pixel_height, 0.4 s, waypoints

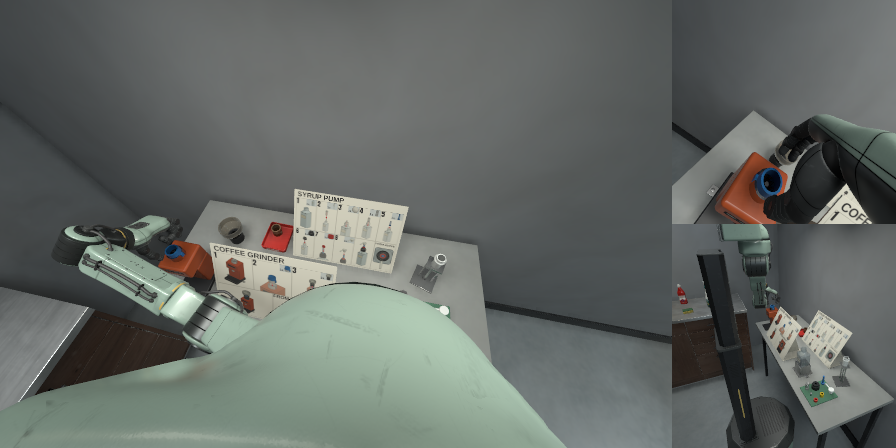R -544 697 370, 0 100 0, 20 0 98, 66, tips 19 13 149, 31 99 150, 8 99 149, -14 50 76. Base. Head 12 57. Camera 961, 0 84 54, 100 0 0

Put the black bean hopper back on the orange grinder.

R173234274500474500533t500482500i500518500m500518500r500499503 B500500500 E500500
